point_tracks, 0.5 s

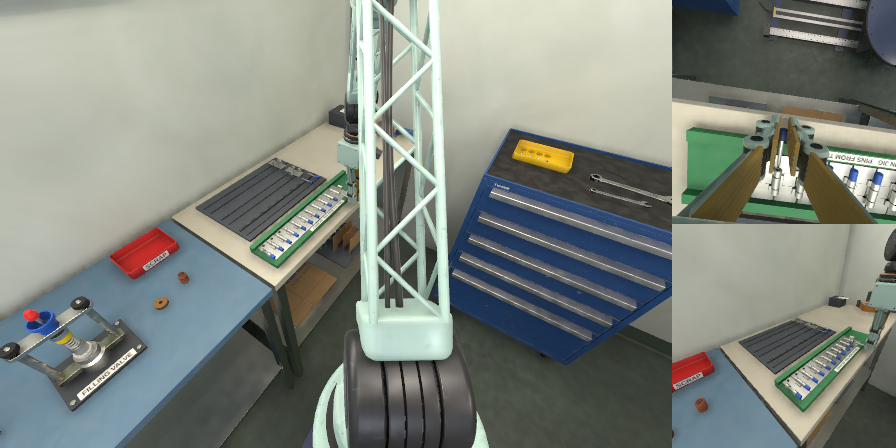R 68 -105 1087, 0 71 70, -57 58 -59, 10. Camera 726, 0 -72 -70
0: (354.6, 168.4, 1.003)
1: (355.1, 193.2, 1.096)
2: (350.9, 197.3, 1.078)

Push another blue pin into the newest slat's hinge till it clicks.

0: (348.9, 166.7, 1.012)
1: (349.2, 192.1, 1.102)
2: (346.4, 194.8, 1.090)
